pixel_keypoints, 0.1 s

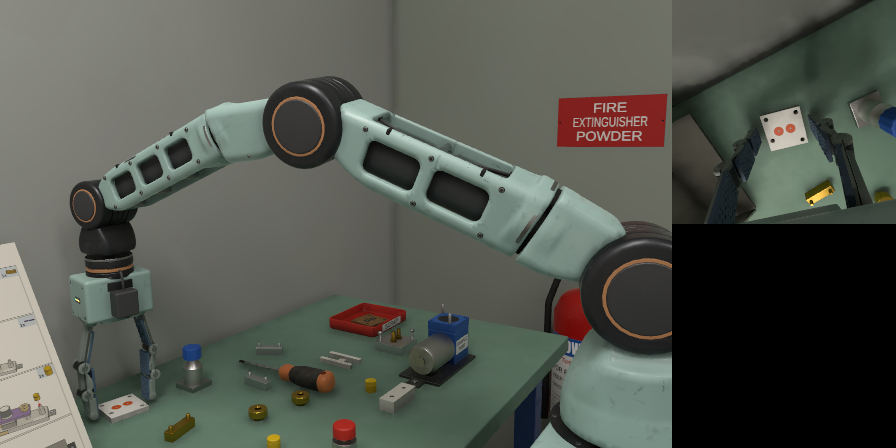R -313 247 867, 2 99 16, 73 -13 68, 72. Base. Camera 402, -2 -99 -16

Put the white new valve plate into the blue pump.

R279634500261763508308740492 B500500500
